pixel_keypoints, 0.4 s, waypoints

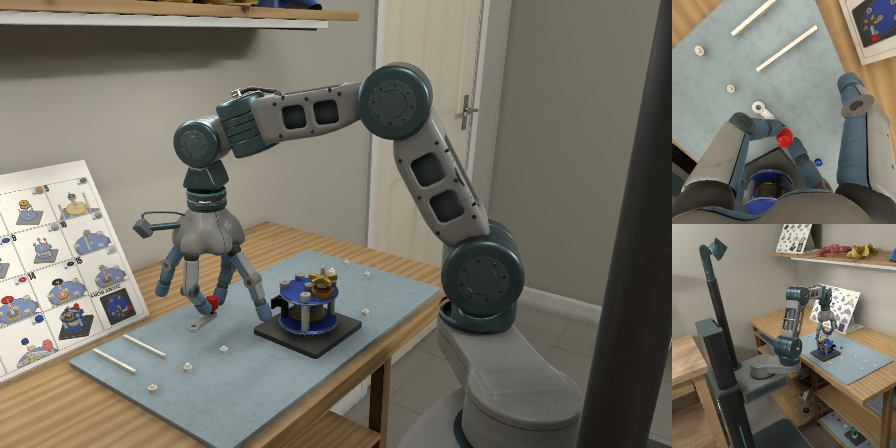R -202 124 952, -3 95 32, 39 -29 88, 17, tips 0 -17 156, 98 0 156, 0 19 157, -98 0 155. Base. Camera 507, 2 -95 -32

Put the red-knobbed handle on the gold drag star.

R447418500444528507452523493t500521487i499500500m500466477r500500500 B500500500
